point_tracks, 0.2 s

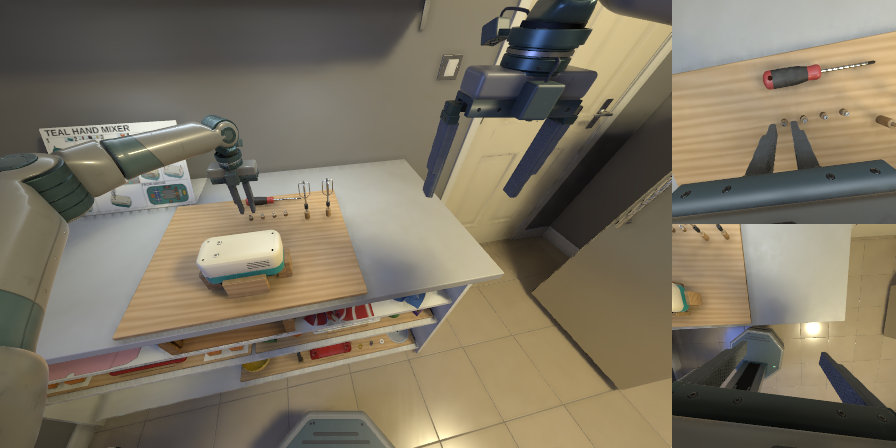R 225 -60 373, 0 73 69, 100 0 0, 128. L -299 -51 756, 0 72 69, 99 -12 12, 25. Base. Camera 1407, 0 -73 -69
0: (508.3, 109.5, 0.291)
1: (425.6, 186.8, 0.374)
2: (514.5, 186.9, 0.373)
10: (235.5, 177.2, 0.673)
11: (253.4, 207.2, 0.758)
12: (239.5, 208.7, 0.753)
base: (0.000, 0.000, 0.000)

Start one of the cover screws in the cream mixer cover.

0: (508.0, 109.5, 0.291)
1: (425.5, 186.8, 0.374)
2: (514.3, 186.9, 0.374)
10: (236.3, 178.5, 0.677)
11: (253.9, 208.3, 0.762)
12: (240.2, 209.7, 0.757)
